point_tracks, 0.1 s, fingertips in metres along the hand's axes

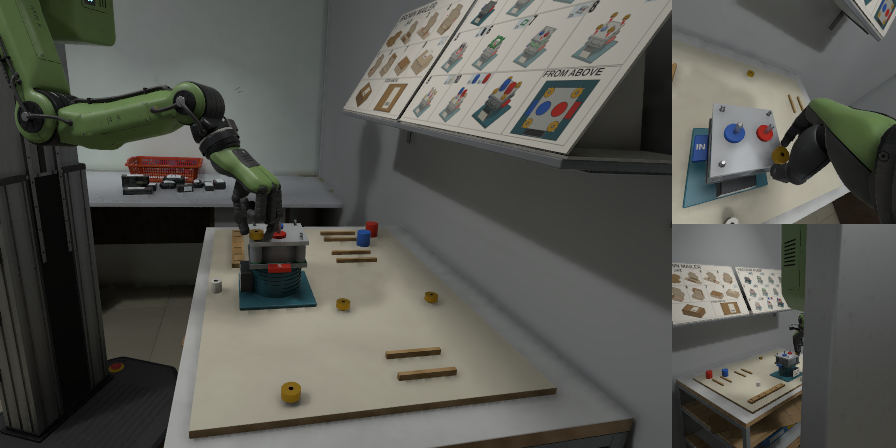R -134 10 697, -7 95 29, 92 18 -35, 17, tips 15 24 124, 15 69 126, 6 43 74, -10 40 66. Base. Camera 1193, 7 -95 -30
0: (256.7, 157.7, 0.662)
1: (246.3, 226.8, 0.703)
2: (265.0, 230.7, 0.690)
3 thumb: (0.015, 0.024, 0.124)
4 index: (0.015, 0.069, 0.126)
5 middle: (0.006, 0.043, 0.074)
6 ring: (-0.010, 0.040, 0.066)
base: (0.000, 0.000, 0.000)

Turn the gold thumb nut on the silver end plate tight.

0: (259.8, 158.3, 0.673)
1: (245.9, 227.9, 0.703)
2: (266.1, 231.2, 0.694)
3 thumb: (0.015, 0.025, 0.124)
6 ring: (-0.010, 0.040, 0.065)
